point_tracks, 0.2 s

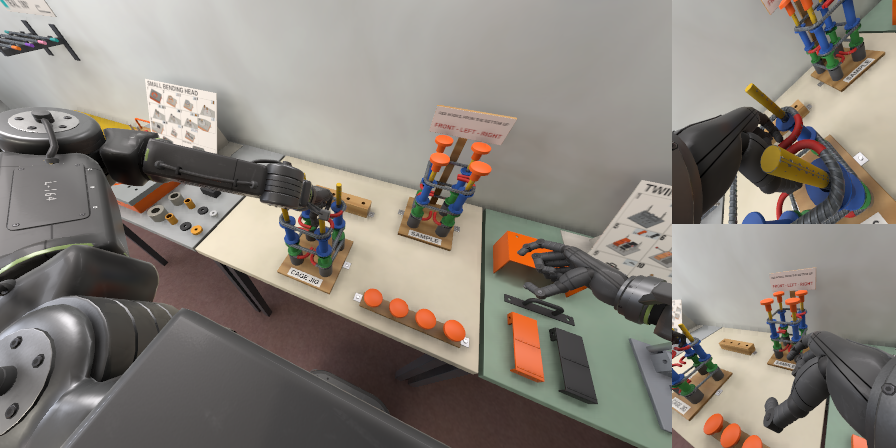R 337 81 405, -71 23 67, 32 -74 60, 38, tips 13 5 95, 13 74 96, 6 37 62, -9 34 55, -18 33 50. L -34 -18 579, 4 63 78, -44 71 -55, 17, tips 15 -19 90, 14 -59 91, 5 -38 53, -9 -36 48, -18 -35 43. Base. Camera 642, 0 -63 -78
0: (625.8, 259.6, 0.325)
1: (524.2, 281.9, 0.388)
2: (518.6, 254.5, 0.422)
3: (0.013, 0.005, 0.095)
4: (0.013, 0.074, 0.096)
5: (0.006, 0.037, 0.062)
6: (-0.009, 0.034, 0.055)
7: (-0.018, 0.033, 0.050)
10: (317.4, 179.8, 0.486)
11: (318.5, 221.0, 0.569)
12: (325.2, 211.1, 0.589)
13: (0.015, -0.019, 0.090)
14: (0.014, -0.059, 0.091)
15: (0.005, -0.038, 0.053)
16: (-0.009, -0.036, 0.048)
17: (-0.018, -0.035, 0.043)
base: (0.000, 0.000, 0.000)

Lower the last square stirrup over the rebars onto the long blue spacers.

0: (626.1, 259.8, 0.325)
1: (524.3, 282.1, 0.387)
2: (518.7, 254.6, 0.422)
4: (0.013, 0.073, 0.095)
10: (317.4, 179.8, 0.486)
11: (318.0, 221.8, 0.567)
12: (325.7, 210.4, 0.591)
13: (0.014, -0.015, 0.091)
14: (0.013, -0.064, 0.091)
15: (0.005, -0.037, 0.058)
16: (-0.009, -0.034, 0.052)
17: (-0.018, -0.034, 0.047)
